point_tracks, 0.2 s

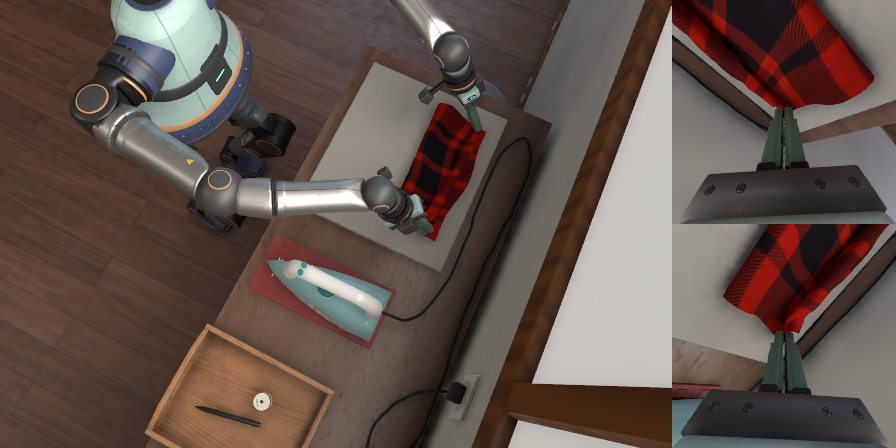R 199 10 1151, 52 29 80, 83 -37 -41, 2. L 330 -233 1225, 43 49 76, -27 -73 63, 2. Camera 2002, 1 -28 -96
0: (402.1, 211.0, 1.055)
1: (420.5, 229.5, 1.156)
2: (429.7, 225.8, 1.146)
10: (463.2, 88.2, 1.134)
11: (473.4, 120.7, 1.232)
12: (477.5, 126.3, 1.218)

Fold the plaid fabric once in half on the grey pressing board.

0: (405.3, 202.7, 1.034)
1: (420.6, 226.0, 1.135)
2: (429.9, 222.4, 1.127)
10: (461.3, 80.8, 1.117)
11: (470.0, 115.0, 1.216)
12: (474.8, 120.0, 1.203)
